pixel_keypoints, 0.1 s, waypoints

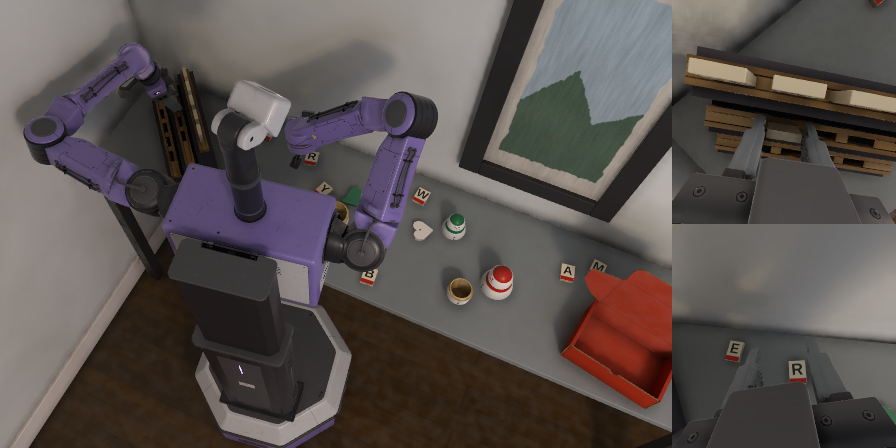R -71 -274 1763, 5 -29 96, 99 14 -1, 50. L -471 -360 1878, 29 36 88, 30 84 -45, 42. Base. Camera 1595, 2 -48 -88

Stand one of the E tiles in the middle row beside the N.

R470355495462345496487350496 L315277496340324496336300496 B500500500
